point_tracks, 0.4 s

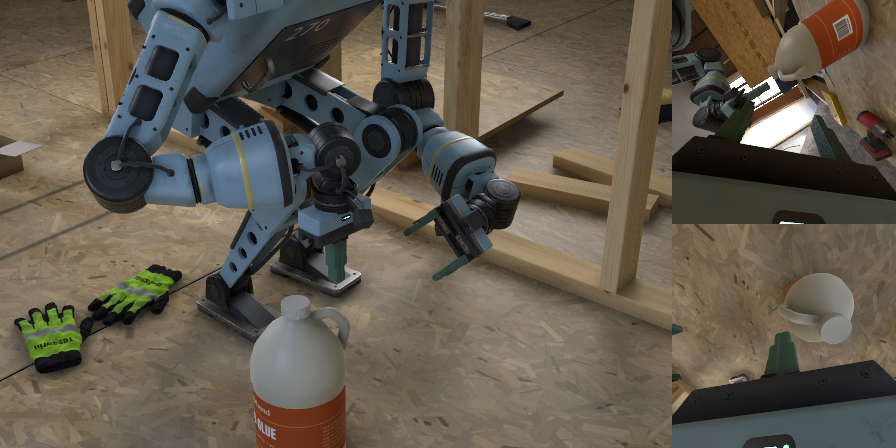R 1 78 1525, 2 89 45, -73 32 -60, 0. L 154 48 1662, -69 40 -60, 54 84 -6, 79. Camera 1081, -2 -89 -46
0: (333.9, 203.7, 1.470)
1: (340.2, 270.3, 1.531)
2: (330.8, 274.8, 1.519)
10: (468.1, 222.7, 1.733)
11: (441.0, 275.5, 1.659)
12: (409.4, 226.8, 1.665)

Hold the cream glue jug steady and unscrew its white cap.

0: (328.0, 201.5, 1.461)
1: (350.0, 263.9, 1.534)
2: (309.1, 278.1, 1.497)
10: (468.1, 222.7, 1.733)
11: (441.0, 275.5, 1.659)
12: (409.3, 226.8, 1.664)
